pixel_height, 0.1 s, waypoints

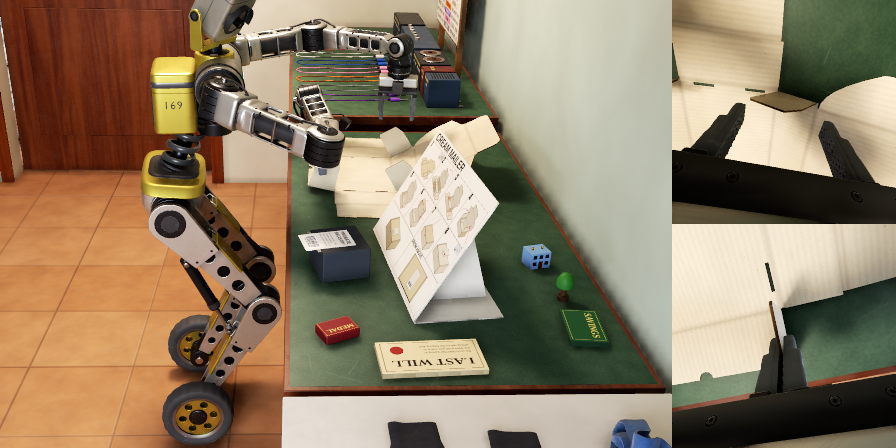R -15 848 2043, 18 98 4, 0 4 -100, 2. L 198 781 2309, 0 100 0, 100 0 -10, 80. Base. Camera 915, 1 44 90, 100 -3 0

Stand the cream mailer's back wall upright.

R322169067500502500526 L395115135500500500499 B499500500
